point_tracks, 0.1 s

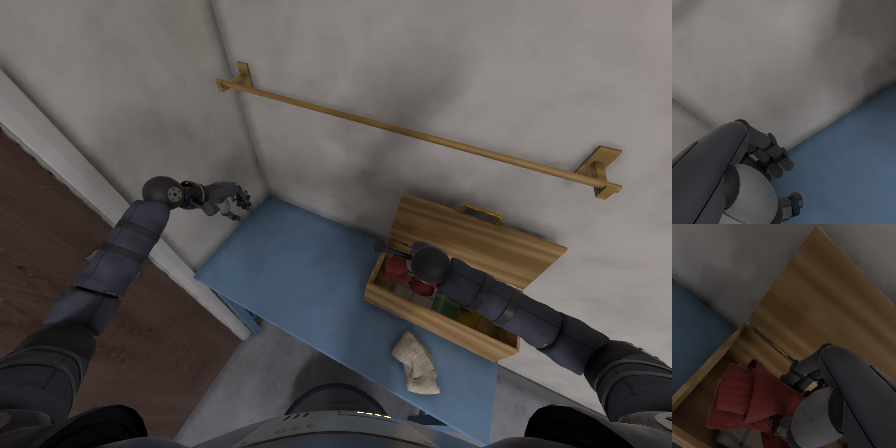R 209 124 707, -1 63 77, 40 -71 58, 13, tips 14 33 124, 21 61 125, 4 61 125, -13 57 122, -28 57 109. L -273 -35 734, 14 54 83, -45 78 -43, 24, tips 15 -27 124, 21 -66 125, 4 -66 126, -13 -66 122, -28 -69 109. Base. Head 0 52. Camera 835, 0 -61 -79
0: (421.9, 242.9, 0.614)
1: (408.7, 272.6, 0.697)
2: (411.5, 262.9, 0.716)
3: (0.014, 0.033, 0.124)
4: (0.021, 0.061, 0.125)
5: (0.004, 0.061, 0.125)
6: (-0.013, 0.057, 0.122)
7: (-0.028, 0.057, 0.109)
10: (218.9, 182.9, 0.634)
11: (235.6, 216.7, 0.724)
12: (245.0, 205.1, 0.743)
13: (0.015, -0.027, 0.124)
14: (0.021, -0.066, 0.125)
15: (0.004, -0.066, 0.126)
16: (-0.013, -0.066, 0.122)
17: (-0.028, -0.069, 0.109)
base: (0.000, 0.000, 0.000)
head: (0.000, 0.909)

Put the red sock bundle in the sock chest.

0: (424.0, 242.5, 0.632)
1: (411.4, 268.5, 0.721)
2: (413.3, 262.9, 0.732)
3: (0.016, 0.046, 0.120)
4: (0.021, 0.053, 0.123)
5: (0.004, 0.058, 0.124)
6: (-0.013, 0.056, 0.122)
10: (218.9, 182.9, 0.634)
11: (235.6, 216.7, 0.724)
12: (245.1, 205.0, 0.743)
13: (0.015, -0.026, 0.125)
14: (0.021, -0.067, 0.126)
15: (0.004, -0.067, 0.126)
17: (-0.028, -0.069, 0.110)
